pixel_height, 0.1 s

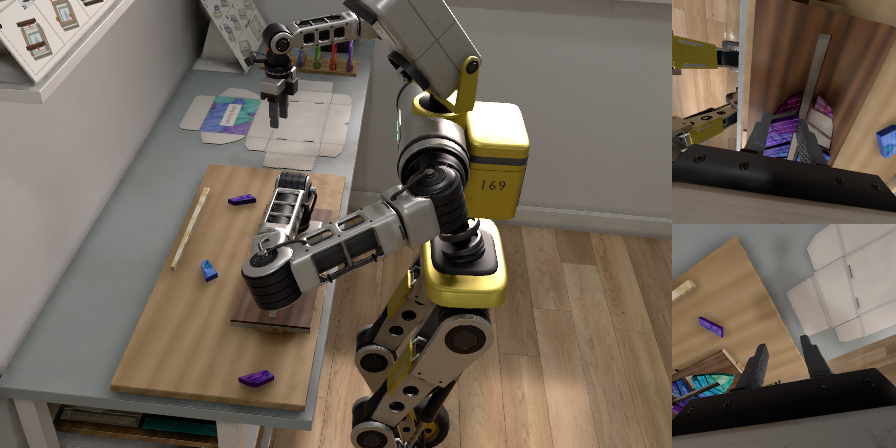R -111 927 1669, 0 100 0, 34 0 94, 45. L -54 1031 1203, 0 100 -1, -99 0 15, 35. Base. Camera 1097, 2 60 80, 100 -3 0

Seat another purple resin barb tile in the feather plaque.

R278117169 L293273060500501500497 B500500500
